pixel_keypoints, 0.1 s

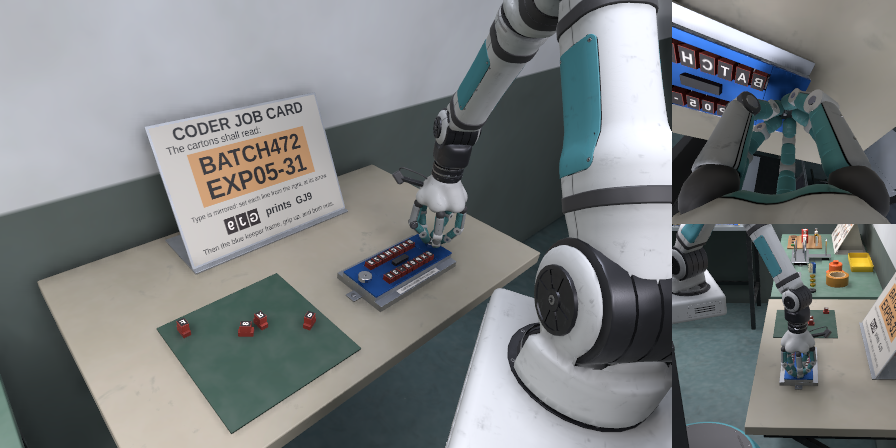R 208 30 1002, -7 83 56, 99 -2 15, 15, tips 0 -13 144, 13 -11 145, 15 8 145, -2 16 145, -14 3 145. Camera 604, 6 -84 -55

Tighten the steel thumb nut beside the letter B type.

R605451505585524504603523504t500522484i467516471m474475471r515469472l535503471
